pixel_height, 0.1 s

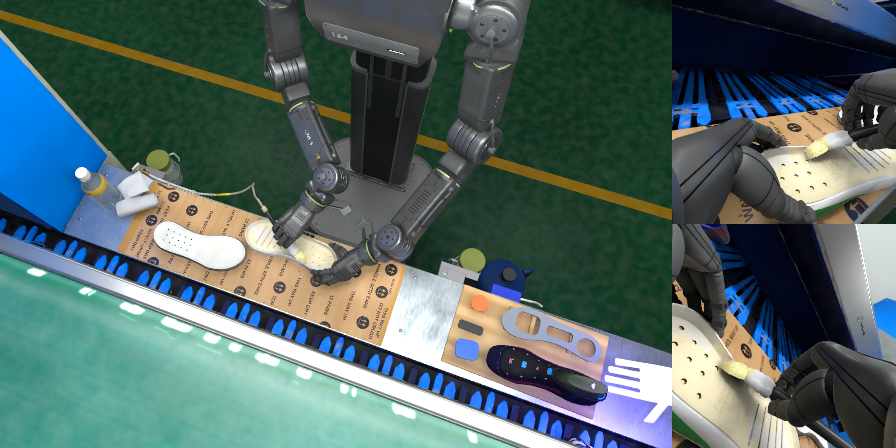R -147 1191 416, -44 89 -11, -48 -34 -81, 10, tips 12 28 105, 17 52 105, 3 50 105, -10 47 102, -23 47 92. L -59 1226 375, -66 65 39, 51 1 86, 70, tips 13 2 105, 18 -80 106, 4 -81 106, -11 -80 102, -23 -78 91. Base. Camera 1252, -2 93 36, 100 2 0

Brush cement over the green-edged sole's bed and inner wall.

R293244060499502499490t500520492i500486494m500495498r500497499l500500500 L322259025501500500485t499485501i500509501m499505500r501503500l496500500
